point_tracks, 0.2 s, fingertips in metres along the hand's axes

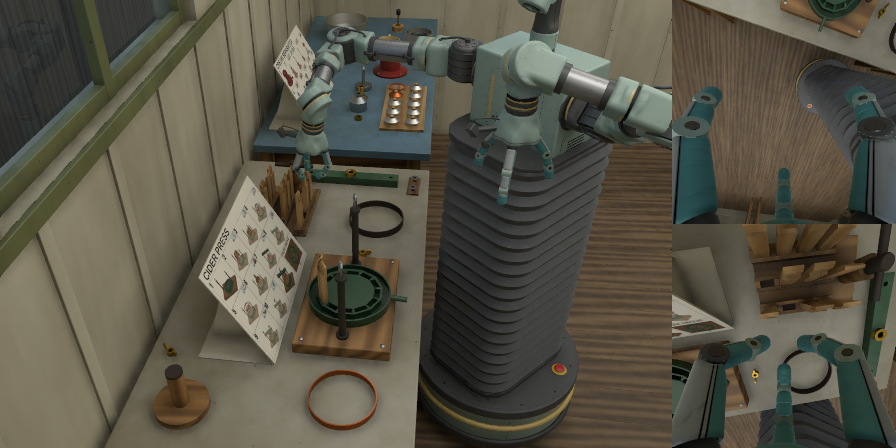R -76 -149 1879, -8 73 68, 72 -43 54, 36, tips 0 -26 146, 22 13 146, -23 13 146. L 350 -95 1312, 3 80 60, -62 -46 64, 142, tips 0 82 147, 71 -41 147, -71 -41 147. Base. Camera 1926, -2 -80 -60
0: (310.9, 137.2, 1.798)
1: (301.3, 175.1, 1.864)
2: (315.8, 167.6, 1.895)
3 thumb: (0.000, -0.026, 0.146)
4 index: (0.022, 0.013, 0.146)
5 middle: (-0.023, 0.013, 0.146)
10: (517.1, 122.5, 1.241)
11: (478.2, 159.9, 1.364)
12: (541.7, 193.0, 1.260)
13 thumb: (0.000, 0.082, 0.147)
14 index: (0.071, -0.041, 0.147)
15 middle: (-0.071, -0.041, 0.147)
base: (0.000, 0.000, 0.000)

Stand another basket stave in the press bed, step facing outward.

0: (307.9, 130.4, 1.836)
1: (298.4, 164.9, 1.914)
2: (316.3, 160.8, 1.930)
5 middle: (-0.022, 0.013, 0.146)
10: (517.2, 122.5, 1.241)
11: (478.3, 159.8, 1.364)
12: (541.7, 193.0, 1.260)
